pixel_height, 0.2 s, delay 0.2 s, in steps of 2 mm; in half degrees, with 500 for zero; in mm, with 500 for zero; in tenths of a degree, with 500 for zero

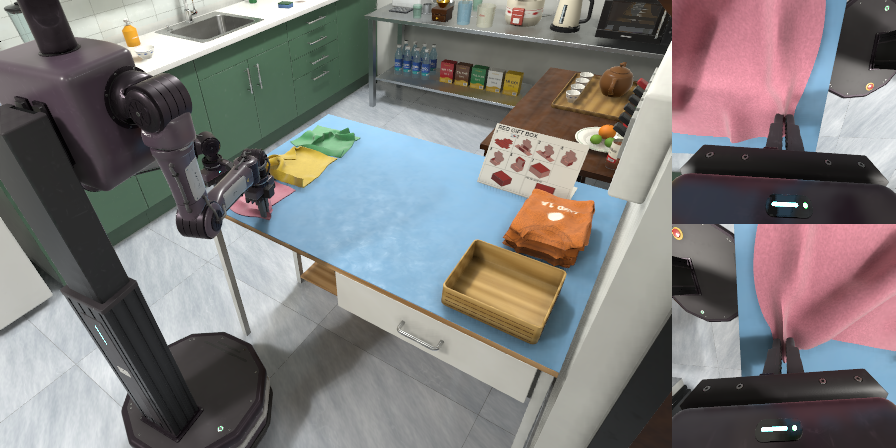R -298 922 1208, 0 100 0, 41 0 91, 6. L -469 922 1324, 0 100 0, -63 0 -78, 4. Base. Camera 1739, -4 63 77, 100 6 0

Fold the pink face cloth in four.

R262202429506501497501 L218185429507497496496 B500500500
